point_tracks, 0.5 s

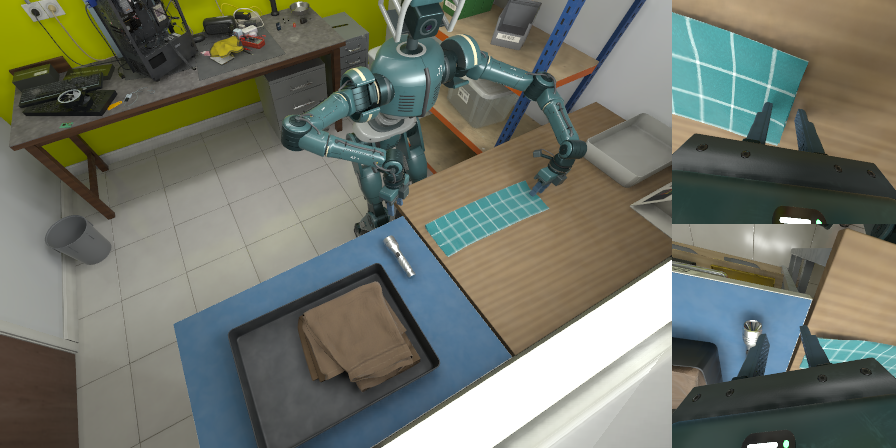R 208 -59 1098, 18 61 77, 61 -68 39, 44. L 787 -128 1226, -6 59 81, 90 -32 30, 33. Base. Camera 1021, -4 -54 -84
0: (393.2, 181.9, 1.005)
1: (389.5, 212.3, 1.085)
2: (399.3, 200.3, 1.110)
10: (555.3, 167.8, 1.130)
11: (540.8, 188.3, 1.234)
12: (531.3, 192.2, 1.218)
base: (0.000, 0.000, 0.000)

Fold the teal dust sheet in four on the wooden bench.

0: (393.2, 181.9, 1.005)
1: (389.5, 212.3, 1.085)
2: (399.3, 200.2, 1.110)
10: (553.5, 169.7, 1.138)
11: (539.2, 189.9, 1.243)
12: (529.7, 193.8, 1.227)
